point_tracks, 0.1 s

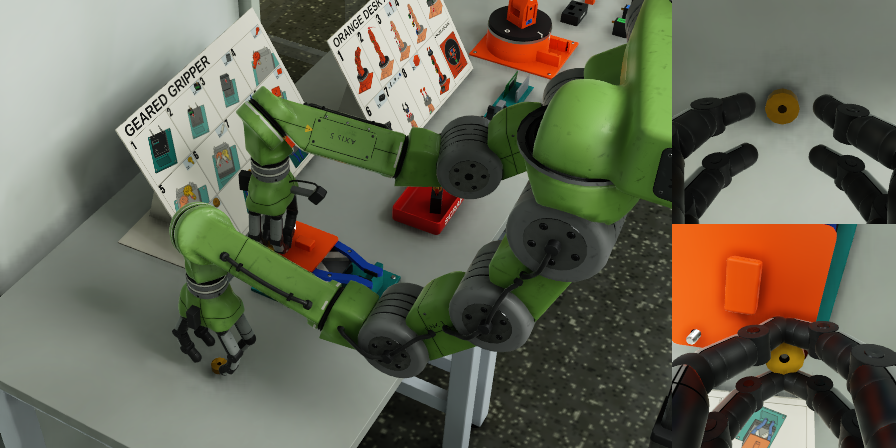R -101 29 1744, 0 74 67, -31 64 -71, 0, tips 20 -3 145, 18 4 146, -18 4 146, -18 -5 147. L -183 198 1622, 0 74 67, 87 33 -37, 34, tips 18 25 146, 18 -25 146, -18 -25 147, -18 25 146. Base. Camera 2130, 0 -74 -67
0: (270.5, 184.6, 1.664)
1: (276.0, 236.7, 1.751)
2: (271.7, 244.5, 1.737)
3: (0.020, -0.003, 0.145)
4: (0.018, 0.004, 0.146)
5: (-0.018, 0.004, 0.146)
6: (-0.018, -0.005, 0.147)
10: (208.9, 298.1, 1.541)
11: (230.3, 358.9, 1.612)
12: (201.1, 345.6, 1.632)
13: (0.018, 0.025, 0.146)
14: (0.018, -0.025, 0.146)
15: (-0.018, -0.025, 0.147)
16: (-0.018, 0.025, 0.146)
base: (0.000, 0.000, 0.000)

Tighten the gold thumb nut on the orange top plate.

0: (270.1, 184.6, 1.664)
1: (278.0, 237.8, 1.749)
2: (268.8, 243.4, 1.739)
3: (0.018, 0.030, 0.119)
4: (0.018, -0.041, 0.104)
5: (-0.018, -0.043, 0.103)
6: (-0.018, 0.042, 0.103)
10: (208.9, 298.1, 1.542)
11: (230.2, 358.9, 1.613)
12: (201.1, 345.7, 1.633)
13: (0.018, 0.024, 0.146)
15: (-0.018, -0.024, 0.146)
